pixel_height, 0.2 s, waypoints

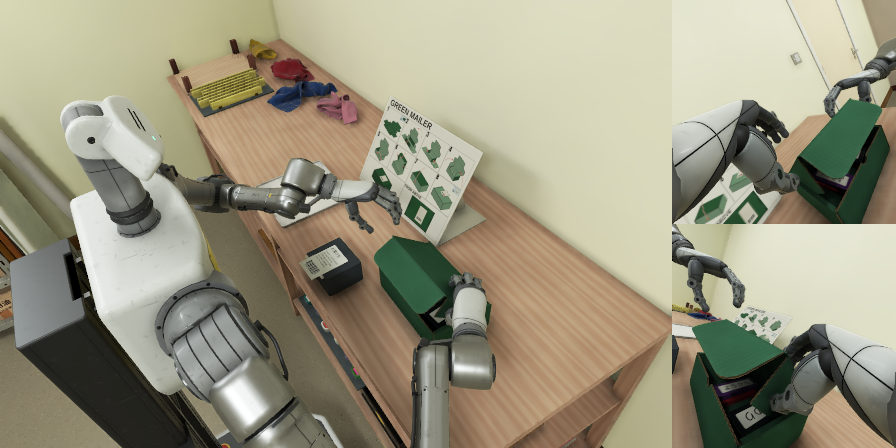R 151 879 665, -9 75 66, 37 -58 72, 51, tips 13 18 134, 25 85 135, 6 85 136, -11 85 132. L 10 800 852, 46 87 -19, -87 48 9, 60, tips 12 -13 134, 25 -89 135, 7 -89 135, -12 -89 131. Base. Camera 1016, -9 68 73, 99 13 0

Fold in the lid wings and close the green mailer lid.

R458302128501500499506t499495499i500502500m500504500r500504500 L393246206510487505502t500501500i500500500m500499500r500498500 B500500500
